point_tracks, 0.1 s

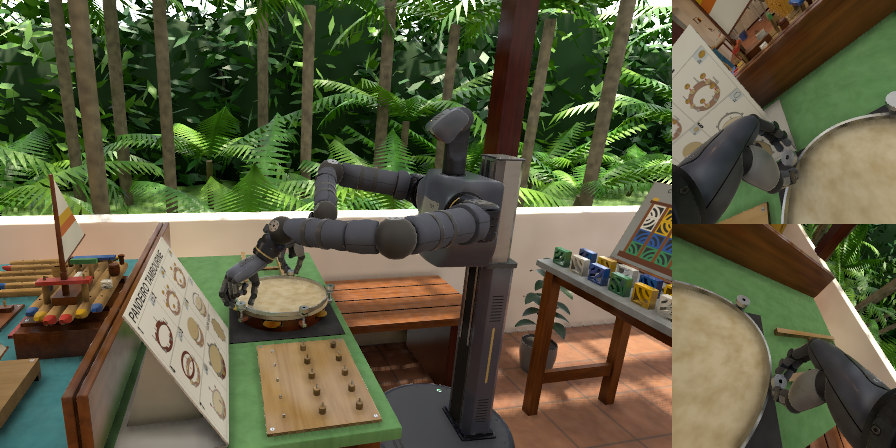R -141 144 1412, -4 97 26, -92 -14 37, 16, tips 16 31 124, 24 62 125, 6 63 125, -10 43 56, -22 42 51. L -250 204 1170, -4 96 26, 95 -4 30, 34, tips 15 -22 125, 24 -71 125, 6 -71 125, -10 -40 64, -21 -39 59. Base. Camera 581, 4 -96 -26
0: (291.3, 231.9, 1.381)
1: (295.8, 269.1, 1.406)
2: (285.8, 267.2, 1.419)
3: (0.016, 0.031, 0.124)
4: (0.024, 0.062, 0.125)
5: (0.006, 0.063, 0.125)
6: (-0.010, 0.043, 0.056)
7: (-0.022, 0.042, 0.051)
10: (239.4, 257.5, 1.139)
11: (250.6, 299.5, 1.178)
12: (229.8, 301.5, 1.162)
13: (0.015, -0.022, 0.125)
14: (0.024, -0.071, 0.125)
15: (0.006, -0.071, 0.125)
16: (-0.010, -0.040, 0.064)
17: (-0.021, -0.039, 0.059)
base: (0.000, 0.000, 0.000)

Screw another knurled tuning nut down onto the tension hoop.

0: (291.2, 231.8, 1.382)
1: (293.6, 268.6, 1.409)
2: (287.8, 267.5, 1.417)
3: (0.019, 0.044, 0.120)
4: (0.022, 0.054, 0.123)
5: (0.006, 0.058, 0.123)
6: (-0.011, 0.042, 0.056)
7: (-0.021, 0.041, 0.051)
10: (239.1, 257.5, 1.139)
11: (248.7, 297.9, 1.188)
12: (230.7, 303.2, 1.152)
16: (-0.010, -0.040, 0.065)
